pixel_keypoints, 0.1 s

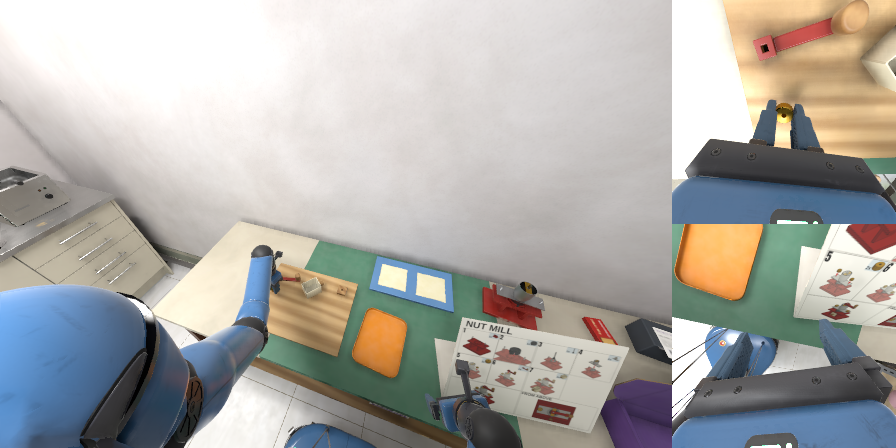R 294 452 581, 13 41 90, 98 -18 -6, 94. L -269 279 970, 0 74 67, 86 34 -38, 23. Base. Camera 1764, 0 -74 -67

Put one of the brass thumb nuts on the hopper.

R630783500 L432570488439595497436592488 B500500500
